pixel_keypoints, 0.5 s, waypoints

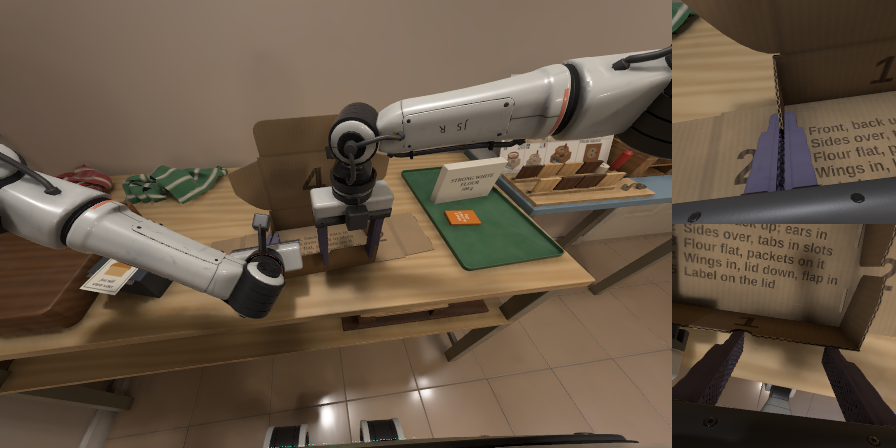R 25 64 474, 0 70 72, 98 -15 14, 85. L -157 38 565, -18 -21 96, 98 -15 15, 3. Base. Head -3 46. Camera 461, 0 -70 -72

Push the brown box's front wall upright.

R513482505487549505532537503 L434554537445529531433531529 B500500500
